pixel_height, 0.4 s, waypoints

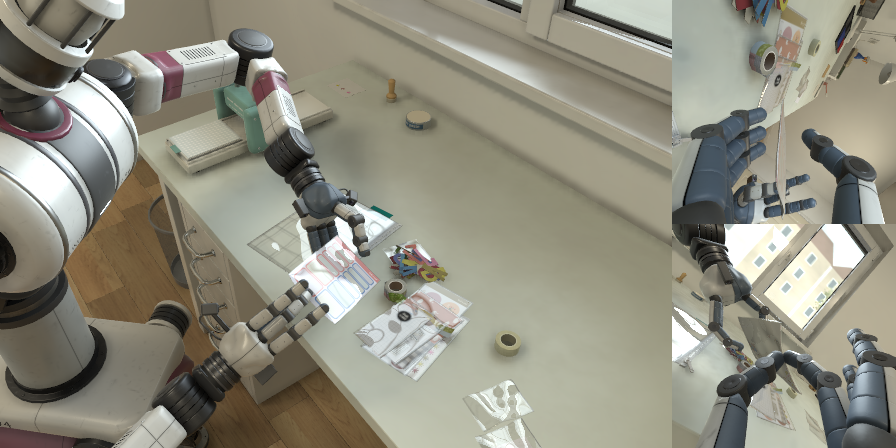R -79 715 656, 74 -31 59, 24 -70 -67, 0, tips 0 -8 146, 23 78 145, 0 6 148, -23 78 145. L 4 739 773, 48 44 -76, 50 -85 -17, 40, tips 0 30 145, 23 -28 146, 0 -28 146, -23 -28 146. Camera 835, -2 65 76, 100 3 0

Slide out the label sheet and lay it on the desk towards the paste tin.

Rt500527484i500500500m500459471r500500500 L352256096500500500489t500494500i500507500m500506500r500506500
